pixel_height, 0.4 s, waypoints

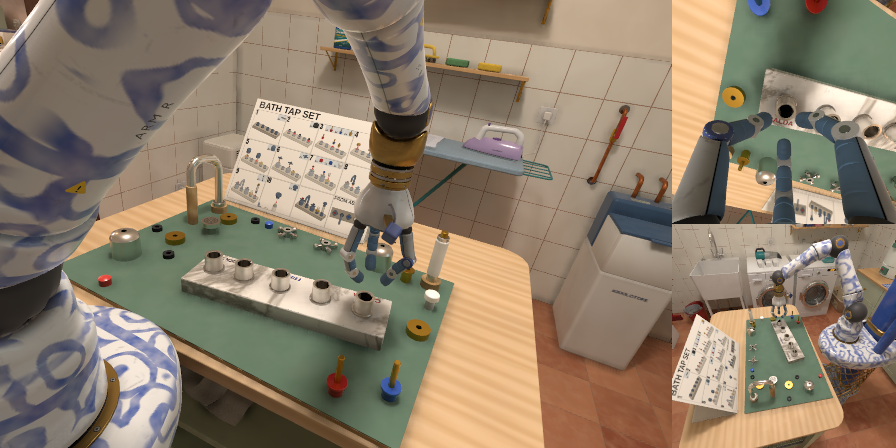R 99 318 497, 1 100 0, -86 1 52, 32, tips 0 -24 147, 21 12 147, -21 12 147. Base. Camera 440, 6 44 90, 99 -13 0

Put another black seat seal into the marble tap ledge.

R372263135499500501502t500500500i501500500m499500500
